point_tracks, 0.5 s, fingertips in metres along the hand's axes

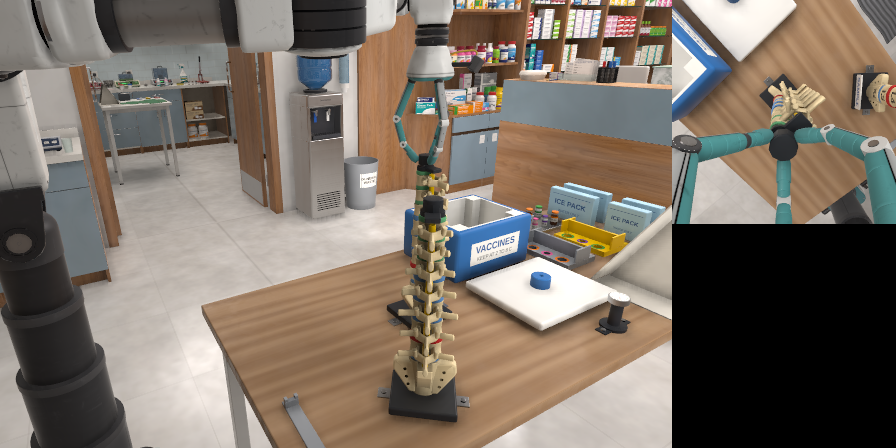R 176 -132 894, 2 93 36, -68 28 -68, 25, tips 0 -19 199, 16 9 199, -17 9 200. Base. Camera 566, -3 -93 -36
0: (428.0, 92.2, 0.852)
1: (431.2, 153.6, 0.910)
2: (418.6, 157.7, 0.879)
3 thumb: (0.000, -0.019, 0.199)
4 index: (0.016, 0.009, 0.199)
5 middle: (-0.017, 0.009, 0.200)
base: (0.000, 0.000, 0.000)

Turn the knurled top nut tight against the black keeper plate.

0: (428.1, 92.2, 0.851)
1: (430.5, 154.5, 0.902)
2: (419.2, 156.7, 0.886)
3 thumb: (0.000, -0.014, 0.197)
4 index: (0.011, 0.006, 0.197)
5 middle: (-0.009, 0.005, 0.197)
